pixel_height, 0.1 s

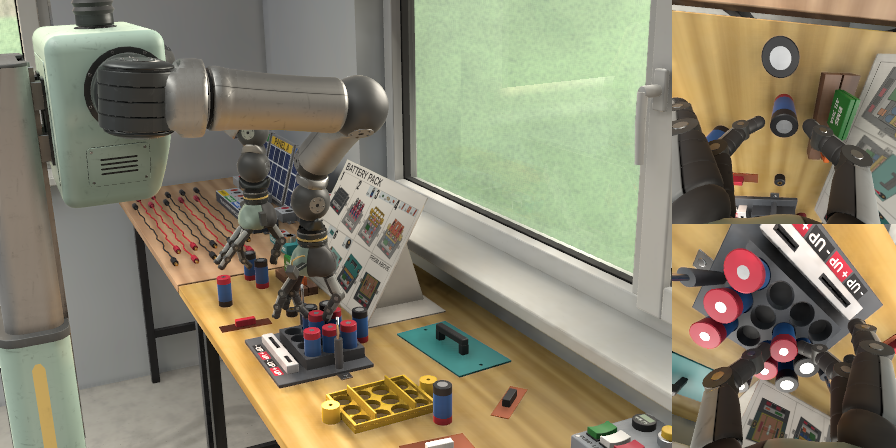R -69 676 1592, 0 100 0, -92 0 39, 26, tips 0 -23 145, 23 78 145, 0 21 146, -23 80 144. L -210 684 1946, 1 100 0, 92 -1 38, 44, tips 0 31 145, 23 -101 131, 0 -30 147, -23 -102 129. Base. Camera 754, -1 29 96, 100 4 0

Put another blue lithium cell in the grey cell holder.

R315312078500500500499t500499500i500500500m500501500r500500500 L260259070500500500490t500495500i500498498m500505500r500501500 B500500500
